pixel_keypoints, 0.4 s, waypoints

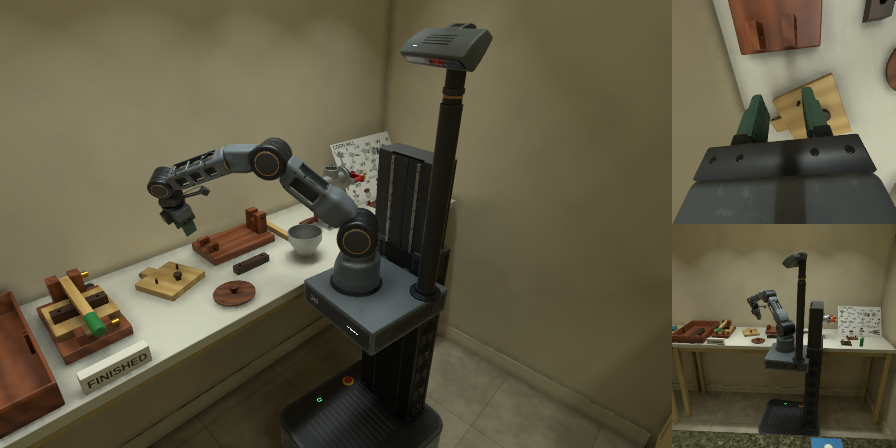R -485 8 1271, 7 67 74, 76 45 -48, 42. Base. Camera 745, 2 -90 -44

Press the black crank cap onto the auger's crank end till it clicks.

R336463500345496500355509500 B618504532
